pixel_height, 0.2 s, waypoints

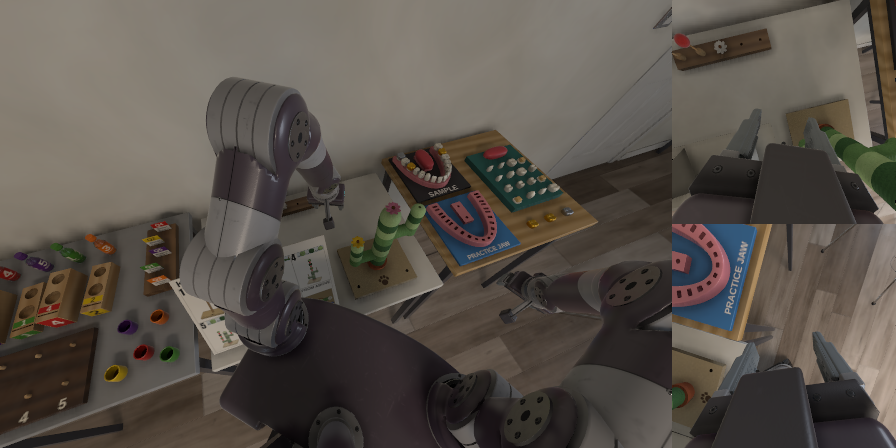R 492 669 219, 31 90 30, 71 -1 -70, 78. L -23 604 467, 3 93 37, 100 0 -8, 63. Base. Head 25 57. Camera 887, 0 84 55, 100 0 0

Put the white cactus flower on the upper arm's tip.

R517291218500500500500 L317202253501481500500 B500500500
